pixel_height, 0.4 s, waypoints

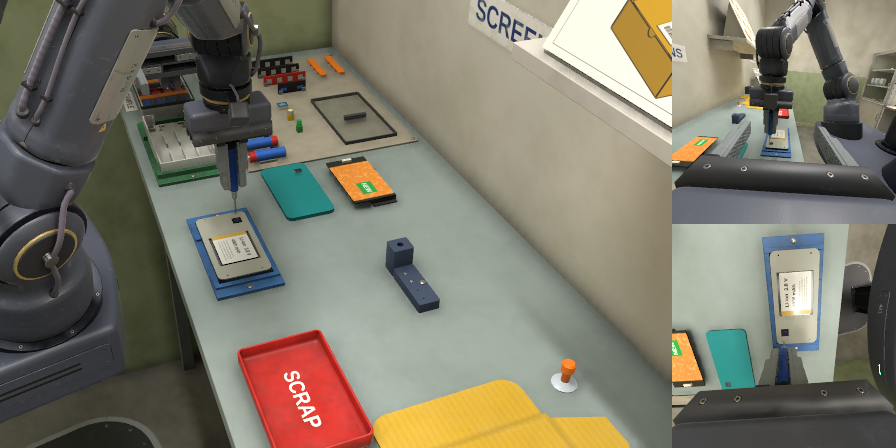R -142 561 907, 0 100 0, -92 0 -39, 12. L -237 477 1053, 37 0 -93, -93 0 -37, 94. Base. Camera 640, 1 58 82, 100 -1 0

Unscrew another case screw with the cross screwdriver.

R232180075500486500488 L177080164500499500500 B500500500
